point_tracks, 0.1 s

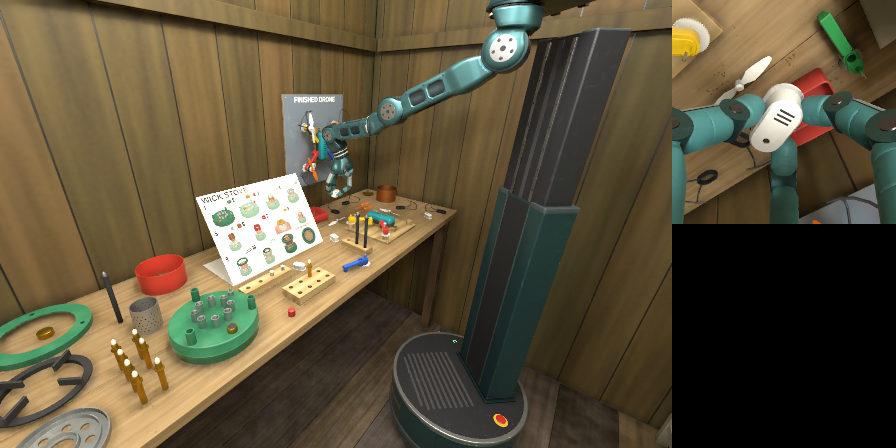R -5 -139 1284, -24 81 53, -92 -37 15, 25, tips 0 -22 152, 17 10 152, -17 10 152. Base. Camera 1352, 1 -92 -40
0: (340.8, 164.5, 1.220)
1: (338.7, 192.2, 1.280)
2: (329.0, 188.5, 1.287)
3: (0.000, -0.022, 0.152)
4: (0.017, 0.010, 0.152)
5: (-0.017, 0.010, 0.152)
base: (0.000, 0.000, 0.000)

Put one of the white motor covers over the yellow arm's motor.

0: (342.2, 166.4, 1.228)
1: (338.7, 192.8, 1.294)
2: (331.9, 191.1, 1.292)
3: (0.000, -0.012, 0.147)
4: (0.011, 0.001, 0.148)
5: (-0.013, 0.002, 0.149)
